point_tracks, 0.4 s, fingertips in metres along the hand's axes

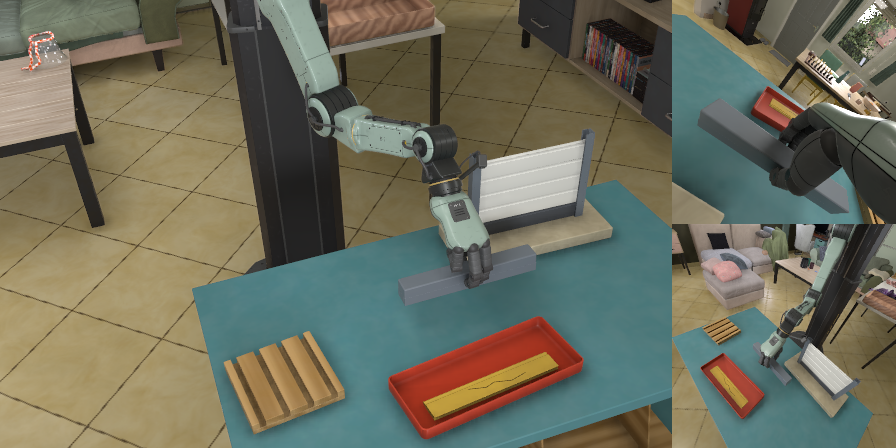R 264 93 1521, 8 80 59, 30 55 -78, 32, tips 20 30 148, 31 81 149, 8 81 150, -13 49 72. Camera 1900, -7 -79 -61
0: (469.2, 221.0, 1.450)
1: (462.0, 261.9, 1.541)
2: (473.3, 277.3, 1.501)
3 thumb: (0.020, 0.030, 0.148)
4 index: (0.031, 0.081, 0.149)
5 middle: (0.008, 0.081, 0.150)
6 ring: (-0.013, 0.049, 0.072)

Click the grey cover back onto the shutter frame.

0: (482.5, 172.7, 1.427)
1: (477.6, 221.8, 1.507)
2: (485.9, 231.2, 1.476)
3 thumb: (0.022, 0.058, 0.140)
4 index: (0.029, 0.067, 0.146)
5 middle: (0.007, 0.066, 0.145)
6 ring: (-0.013, 0.050, 0.068)
